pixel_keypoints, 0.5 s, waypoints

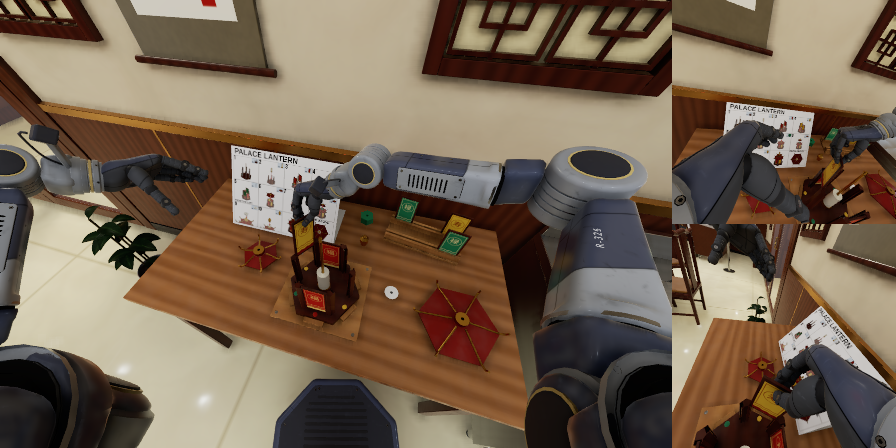R -84 -11 596, -28 76 58, -72 -57 40, 1, tips 16 37 124, 24 54 125, 7 52 126, -10 43 55, -22 42 51. L -319 -73 510, 78 48 40, -15 76 -63, 96, tips 15 12 123, 21 -106 124, 4 -106 125, -13 -107 122, -28 -104 102. Base. Camera 737, 0 -64 -77

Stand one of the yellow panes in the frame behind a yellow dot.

R473468583468523585464518579t501513496i499495498m498494497r500500500l500500500 L290399501337477501366423501 B500500500
